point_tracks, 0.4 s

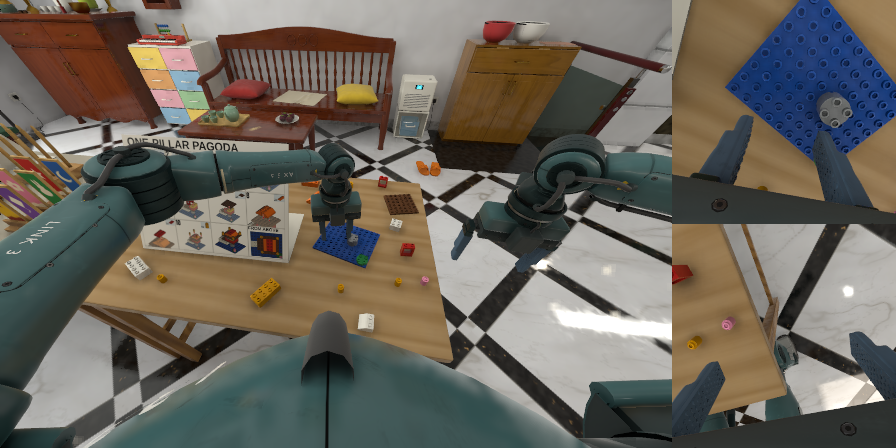R 299 68 439, 0 70 72, 97 17 -16, 110. L 0 26 585, 1 69 73, 99 -8 6, 54. Base. Head -1 46. Camera 508, 0 -69 -72
0: (525.0, 213.2, 0.353)
1: (452.5, 251.5, 0.449)
2: (524.2, 264.3, 0.429)
10: (334.7, 197.6, 0.498)
11: (349.1, 231.9, 0.587)
12: (321.1, 234.2, 0.583)
base: (0.000, 0.000, 0.000)
head: (-0.026, 0.804)

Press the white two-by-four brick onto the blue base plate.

0: (525.1, 213.2, 0.353)
1: (452.5, 251.5, 0.449)
2: (524.2, 264.3, 0.429)
10: (287.9, 205.3, 0.466)
11: (310.0, 238.7, 0.559)
12: (280.4, 245.2, 0.545)
